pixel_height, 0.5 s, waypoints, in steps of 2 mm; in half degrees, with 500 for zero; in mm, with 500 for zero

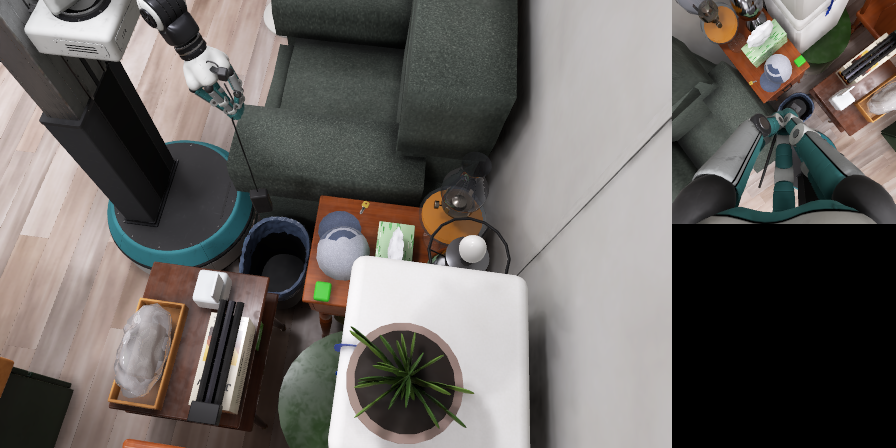R -226 916 702, 41 87 -29, -88 46 13, 0, tips 0 -7 148, 8 -4 151, 6 6 151, -3 4 150, -9 -5 147. Camera 2089, 0 91 42, 100 0 0

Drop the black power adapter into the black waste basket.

R235113579500500500550t500530478i456515464m472463465r526465465l534513469
